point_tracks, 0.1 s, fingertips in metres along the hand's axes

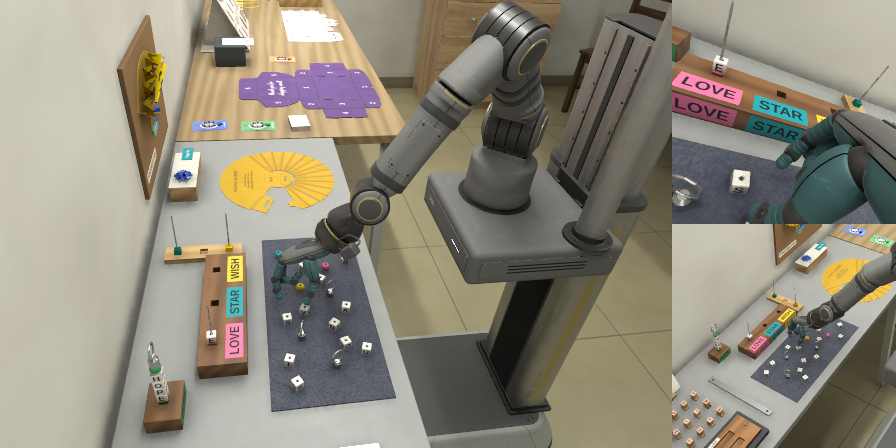R -75 125 864, -13 95 30, -97 -18 16, 23, tips 13 15 105, 13 64 106, 5 36 62. Camera 665, 5 -80 -60
0: (299.3, 230.0, 0.828)
1: (303.8, 297.5, 0.860)
2: (280.3, 292.5, 0.867)
3 thumb: (0.013, 0.015, 0.105)
4 index: (0.013, 0.064, 0.106)
5 middle: (0.005, 0.036, 0.062)

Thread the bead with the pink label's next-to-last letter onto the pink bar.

0: (316.1, 227.2, 0.843)
1: (317.8, 293.8, 0.875)
2: (295.2, 287.6, 0.884)
4 index: (0.013, 0.063, 0.106)
5 middle: (0.005, 0.037, 0.062)
